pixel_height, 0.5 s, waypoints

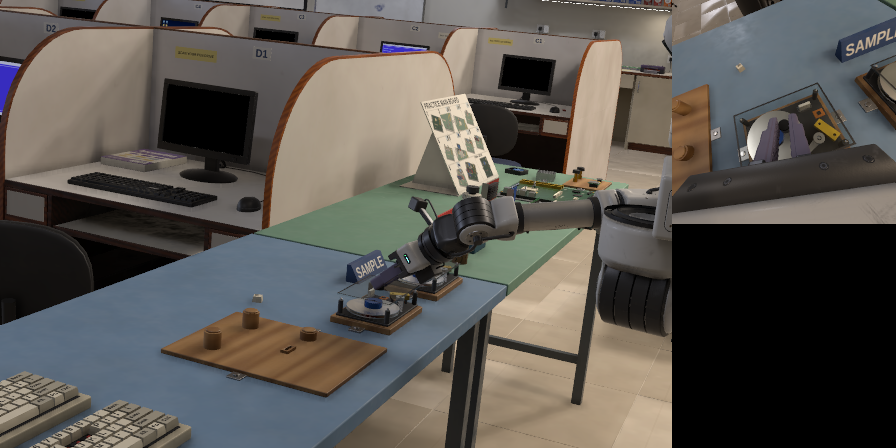R 126 508 1718, -61 66 44, 59 0 81, 15. Camera 578, 2 23 97, 100 -8 0

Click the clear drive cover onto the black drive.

R381286059500499500494
